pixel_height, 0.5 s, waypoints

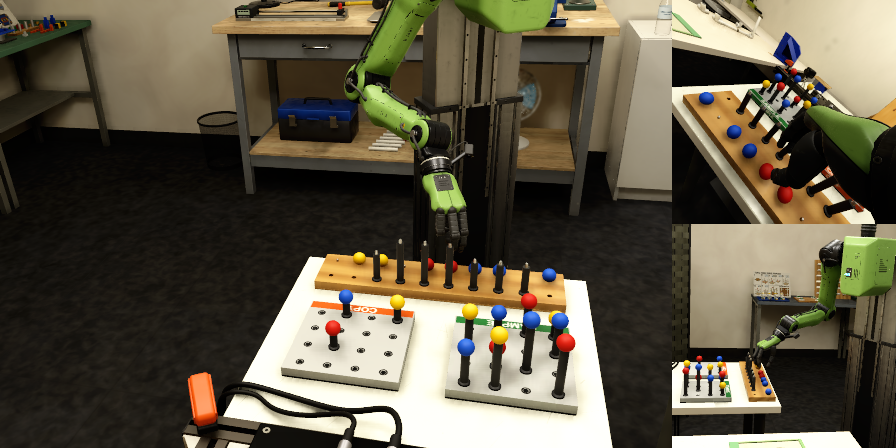R 204 654 1140, 2 99 -15, 12 -15 -98, 32, tips 15 23 124, 24 70 126, 6 71 125, -10 40 66. Camera 742, -2 47 88, 100 5 0

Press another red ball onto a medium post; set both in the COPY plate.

R450261041500498500501t500499500i501500500m500500500r500500500
